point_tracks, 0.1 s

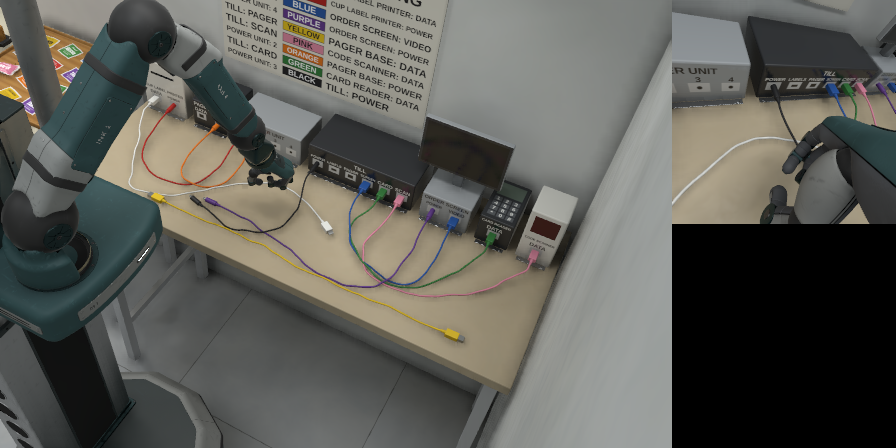R -162 -85 1578, -41 51 76, 89 5 45, 8, tips 18 30 106, 18 64 108, 7 43 74. Base. Camera 2039, 6 -67 -74
0: (282.4, 154.9, 1.487)
1: (258.1, 185.1, 1.572)
2: (269.7, 186.0, 1.585)
3: (0.018, 0.030, 0.106)
4: (0.018, 0.064, 0.108)
5: (0.007, 0.043, 0.074)
base: (0.000, 0.000, 0.000)

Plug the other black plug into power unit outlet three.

0: (256.6, 164.7, 1.472)
1: (239.6, 199.4, 1.557)
2: (251.3, 197.2, 1.571)
3: (0.018, 0.030, 0.107)
4: (0.017, 0.064, 0.108)
